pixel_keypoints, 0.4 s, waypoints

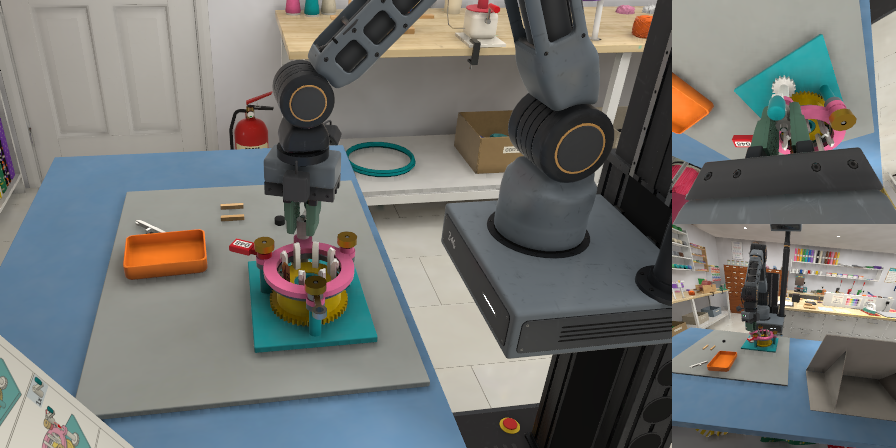R -47 -4 905, -3 86 51, 98 12 -15, 17. Base. Camera 573, 3 -86 -52

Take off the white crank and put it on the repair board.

R466320478458443474472446476
